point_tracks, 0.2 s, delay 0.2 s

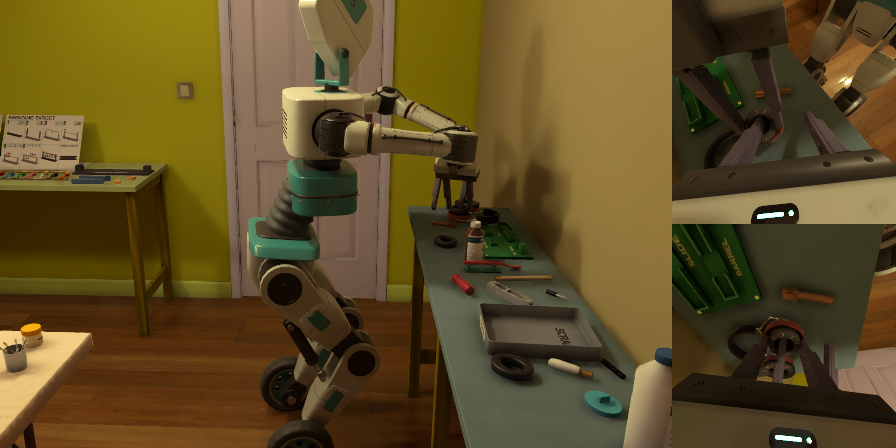R 400 -59 2068, 17 77 61, -90 -13 41, 57. L 364 -56 2092, -23 94 -27, -90 -10 42, 76. Base. Camera 608, 1 -95 -30
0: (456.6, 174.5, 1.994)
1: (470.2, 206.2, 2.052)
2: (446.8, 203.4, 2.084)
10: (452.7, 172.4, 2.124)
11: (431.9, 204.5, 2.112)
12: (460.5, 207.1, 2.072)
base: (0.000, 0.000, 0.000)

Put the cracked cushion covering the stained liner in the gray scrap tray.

0: (456.6, 172.0, 1.992)
1: (469.6, 203.4, 2.052)
2: (447.6, 200.8, 2.082)
10: (456.9, 154.6, 2.141)
11: (435.6, 186.0, 2.130)
12: (464.1, 189.1, 2.091)
